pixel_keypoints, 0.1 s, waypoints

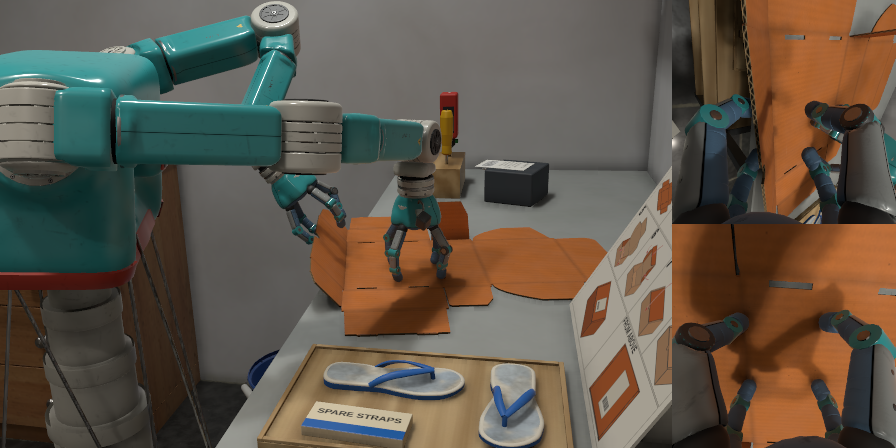R 136 71 1210, 5 95 30, -73 -17 67, 85, tips 0 -49 123, 49 0 123, 0 49 123, -50 0 123. L -12 4 1286, 66 73 20, 56 -64 52, 57, tips 0 34 123, 37 0 123, 0 -37 123, -34 0 123. Base. Camera 447, -4 -95 -30

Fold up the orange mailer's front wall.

R577470501602582503556563500t500500500i511500500m500499500r501500501 L473414496525475496502511498t500500500i497500500m500505500r500500500 B500500500
